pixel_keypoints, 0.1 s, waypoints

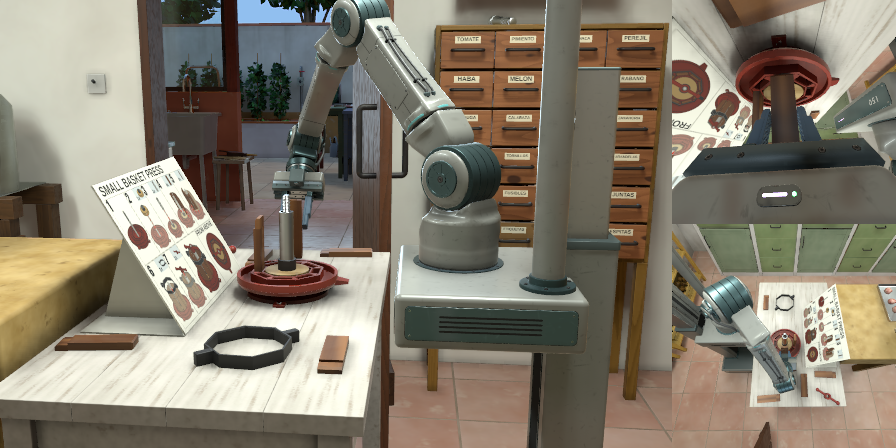R -91 -3 1571, -8 85 -52, 99 3 -10, 37. Base. Camera 456, 0 -98 -21

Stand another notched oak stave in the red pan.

R463430497447498497467499498 B500500501
